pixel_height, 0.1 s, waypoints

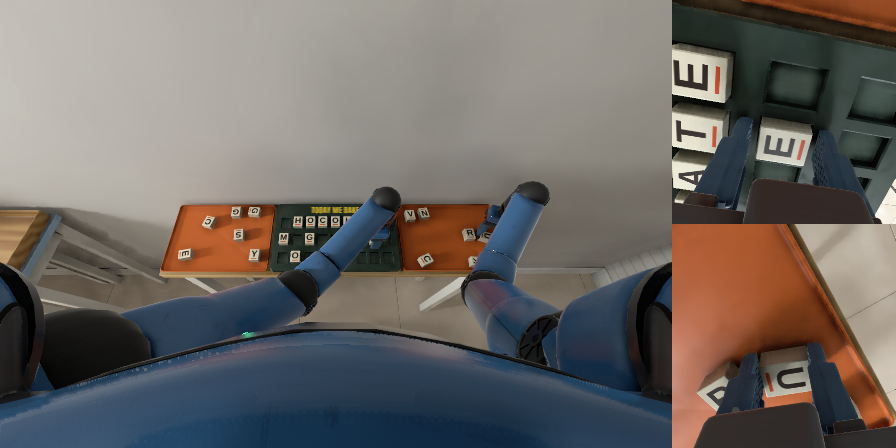R 510 792 386, 0 100 0, 93 0 -37, 37. L 128 787 367, 0 100 0, 0 0 -100, 50. Base. Head 0 62. Camera 821, 0 88 47, 100 0 0

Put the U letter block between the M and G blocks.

R491228060500499500490 L374235050499500500500 B500500500 E498500
